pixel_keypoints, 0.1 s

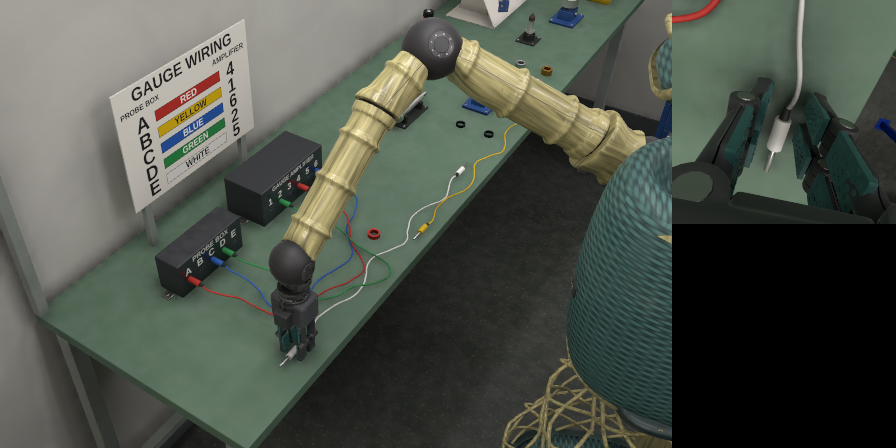R -80 245 1561, 1 75 66, 83 36 -43, 30. Base. Camera 1226, 0 -76 -65

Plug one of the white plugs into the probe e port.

R458616500457673496464678504 B500500500
